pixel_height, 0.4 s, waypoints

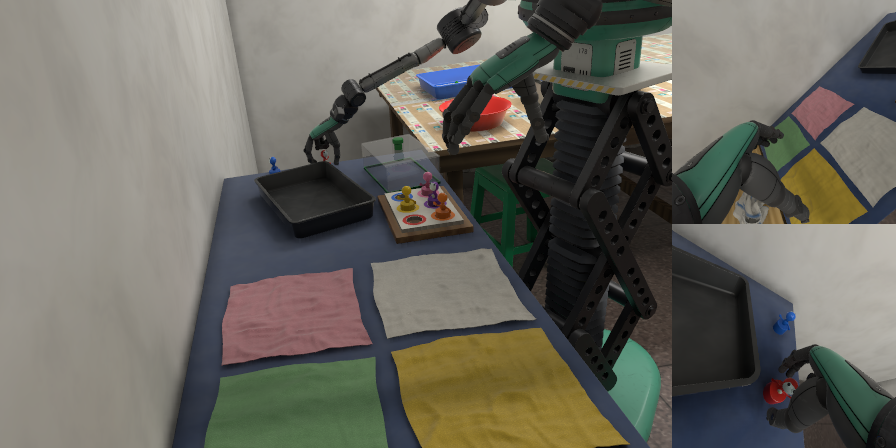R -100 576 1592, 0 100 1, -97 0 25, 54, tips 15 13 125, 24 81 126, 6 82 126, -10 40 66, -21 39 60. L 186 259 734, -1 100 0, 100 1 -6, 96, tips 15 12 123, 21 -106 124, 4 -106 125, -13 -107 122, -28 -104 102. Base. Camera 608, -5 44 90, 99 11 0

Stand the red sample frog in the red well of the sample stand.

R324161028500500500495t500504499i500498499m500497499r500500499l499500500 L496137349
